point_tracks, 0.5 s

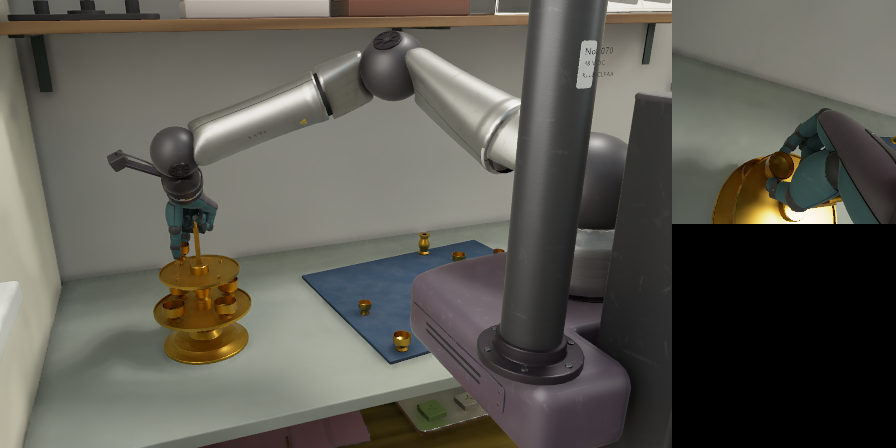R -282 41 1051, -16 93 34, 6 -34 94, 16, tips 15 25 124, 15 67 125, 6 44 63, -10 42 57, -22 41 51. Base. Camera 569, -1 -94 -34
0: (184.6, 183.1, 1.010)
1: (176.8, 249.4, 1.035)
2: (183.0, 242.0, 1.068)
3: (0.015, 0.025, 0.124)
4: (0.015, 0.067, 0.125)
5: (0.006, 0.044, 0.063)
6: (-0.010, 0.042, 0.057)
7: (-0.022, 0.041, 0.051)
base: (0.000, 0.000, 0.000)

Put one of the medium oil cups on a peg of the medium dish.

0: (184.7, 190.9, 1.015)
1: (178.4, 255.0, 1.046)
2: (181.9, 250.7, 1.065)
3: (0.016, 0.037, 0.122)
4: (0.017, 0.055, 0.122)
7: (-0.021, 0.041, 0.051)
